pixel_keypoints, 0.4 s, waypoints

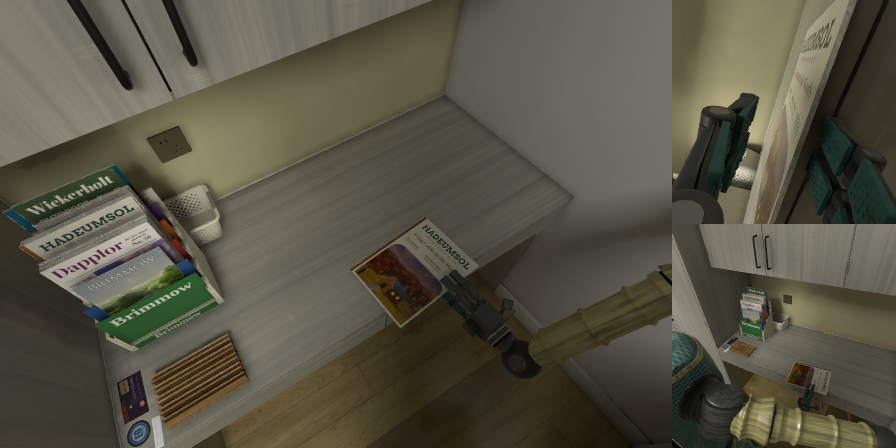R 301 161 950, -56 -66 49, 7 55 83, 52. Base. Camera 909, -7 -56 -83

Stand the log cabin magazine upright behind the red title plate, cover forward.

R670614525635559521628576519 B500500500
